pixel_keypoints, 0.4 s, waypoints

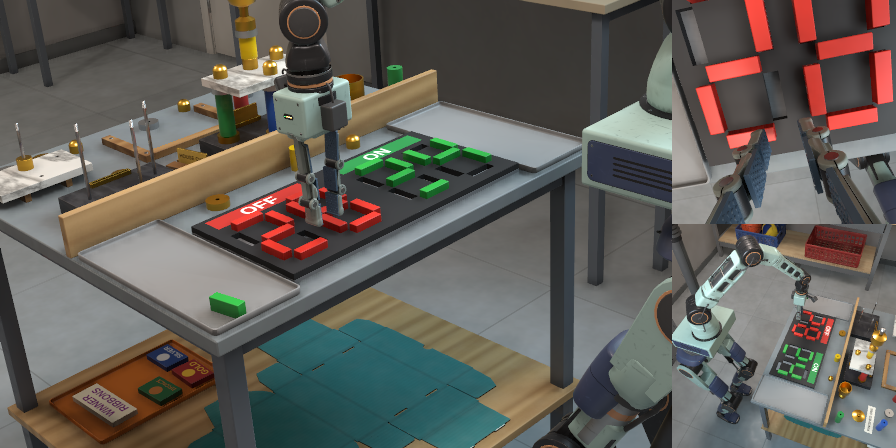R -18 -27 1614, 9 90 43, 68 -37 63, 30. Base. Camera 750, -8 -90 -43

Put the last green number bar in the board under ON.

R399418428399551429424528432 B500500500
